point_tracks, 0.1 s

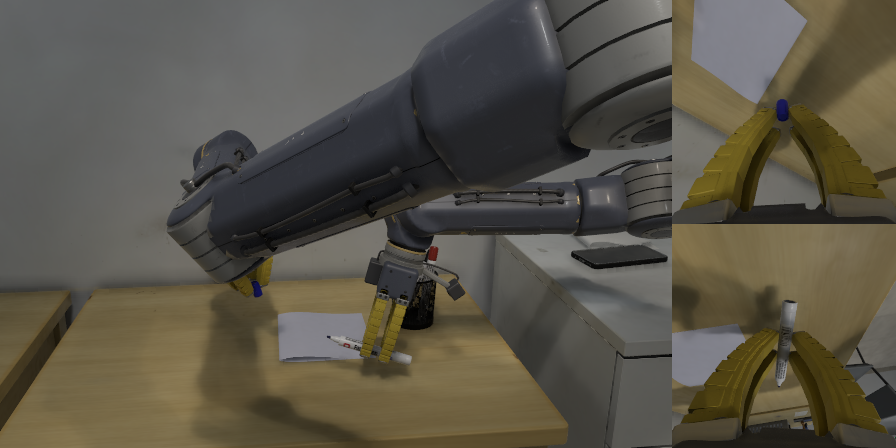R 62 203 1018, -27 95 17, -10 15 -98, 13. L -152 108 1136, 9 87 49, -69 41 -60, 11. Camera 1275, 0 -96 -29
0: (395.2, 280.5, 0.997)
1: (374.2, 347.6, 1.034)
2: (373.4, 354.9, 1.001)
10: (238.0, 225.5, 1.076)
11: (242.0, 288.3, 1.126)
12: (255.7, 280.0, 1.145)

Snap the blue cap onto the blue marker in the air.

0: (407.2, 269.2, 1.012)
1: (376.9, 336.0, 1.034)
2: (377.2, 339.5, 1.013)
10: (242.9, 210.4, 1.049)
11: (260.5, 272.6, 1.102)
12: (269.2, 266.2, 1.112)
